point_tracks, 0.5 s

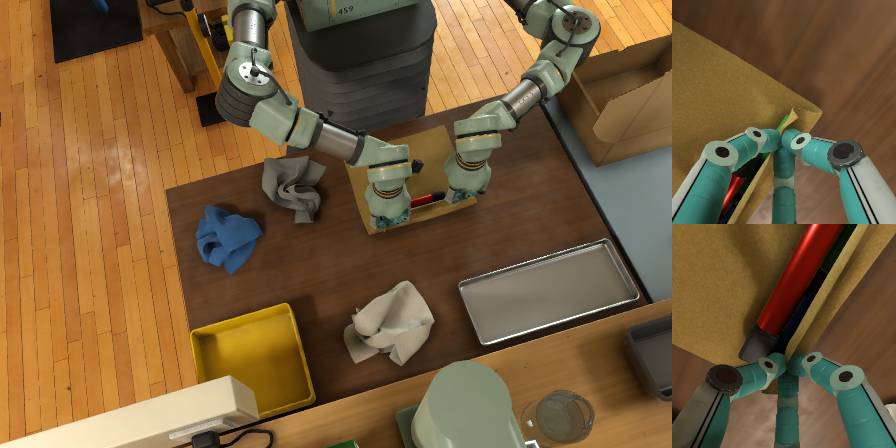R 113 -12 1229, 8 41 91, 27 87 -42, 0, tips 0 -6 147, 6 7 147, -5 7 146. L 277 -67 1242, 7 41 91, 97 20 -17, 0, tips 0 6 147, 7 -7 147, -7 -4 142. Base. Camera 1953, -7 -41 -91
0: (386.8, 192.3, 1.120)
1: (384.9, 213.7, 1.233)
2: (387.7, 221.5, 1.224)
3: (0.000, -0.006, 0.147)
4: (0.006, 0.007, 0.147)
5: (-0.005, 0.007, 0.146)
10: (467.4, 165.6, 1.133)
11: (464.2, 193.8, 1.240)
12: (455.2, 192.2, 1.243)
13: (0.000, 0.006, 0.147)
14: (0.007, -0.007, 0.147)
15: (-0.007, -0.004, 0.142)
base: (0.000, 0.000, 0.000)

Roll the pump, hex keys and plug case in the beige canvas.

0: (384.7, 189.1, 1.120)
1: (381.1, 205.3, 1.239)
2: (387.8, 224.0, 1.219)
3: (0.000, 0.018, 0.131)
4: (-0.021, -0.013, 0.123)
5: (0.020, -0.012, 0.124)
10: (466.3, 162.1, 1.137)
11: (467.8, 191.3, 1.243)
12: (449.6, 187.9, 1.250)
13: (0.000, -0.017, 0.132)
14: (-0.022, 0.013, 0.123)
15: (0.011, 0.006, 0.129)
